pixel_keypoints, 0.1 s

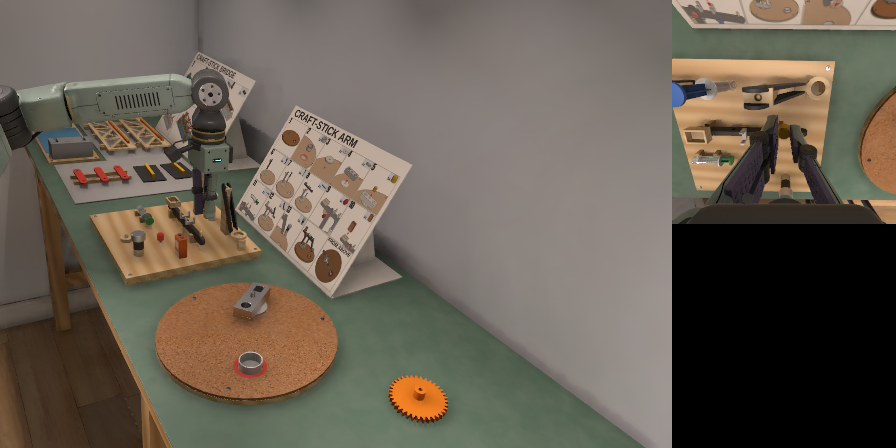R -269 -34 1088, -13 89 44, 58 43 -69, 14. Base. Camera 560, 13 -89 -44

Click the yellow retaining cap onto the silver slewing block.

R370397454366478454372485459 B500500500
